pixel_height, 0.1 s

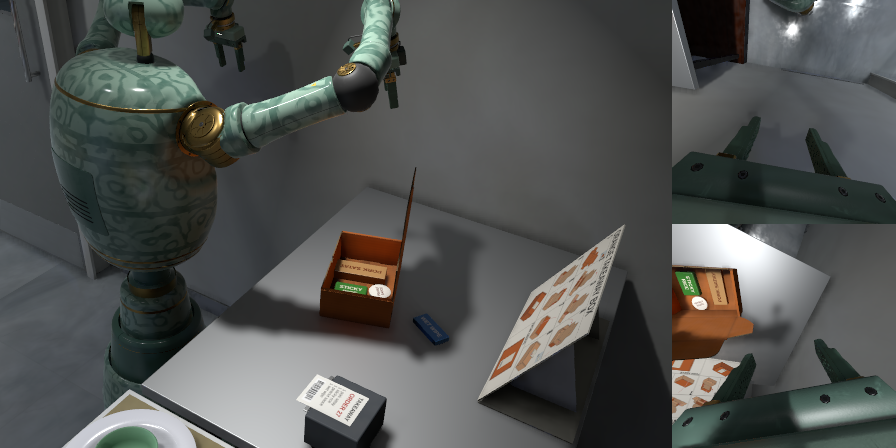R 169 557 1476, 23 97 13, -8 -11 99, 82. L -274 631 1841, 13 98 15, -83 3 56, 64. Base. Camera 980, 3 54 84, 100 -6 0

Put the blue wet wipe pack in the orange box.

R396100410501505501497 L231063349 B500500500
